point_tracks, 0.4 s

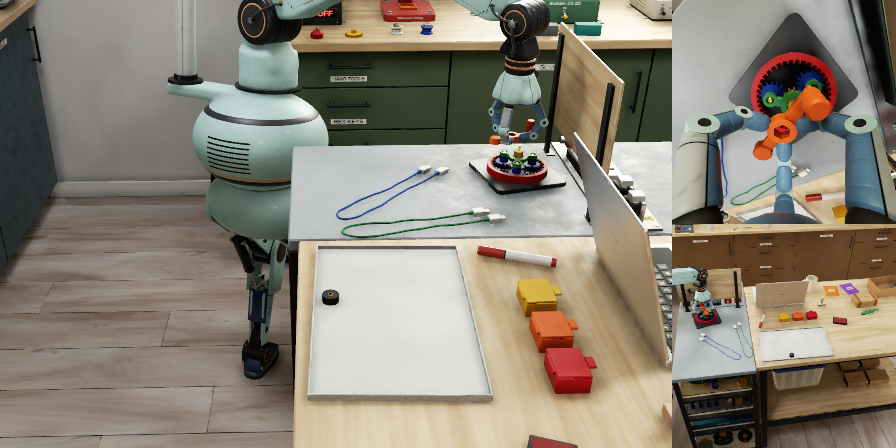R 362 -171 1680, 0 88 48, 48 42 -77, 26, tips 0 -25 132, 18 11 132, -15 9 132. Base. Camera 1621, 0 -88 -48
0: (516.7, 84.4, 1.622)
1: (503.4, 136.5, 1.697)
2: (517.8, 144.1, 1.662)
3: (0.000, -0.025, 0.132)
4: (0.018, 0.011, 0.132)
5: (-0.015, 0.009, 0.132)
base: (0.000, 0.000, 0.000)

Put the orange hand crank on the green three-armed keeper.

0: (524.3, 86.1, 1.615)
1: (513.1, 139.6, 1.684)
2: (523.1, 144.8, 1.660)
3: (0.000, -0.018, 0.129)
4: (0.012, 0.004, 0.127)
5: (-0.012, 0.007, 0.131)
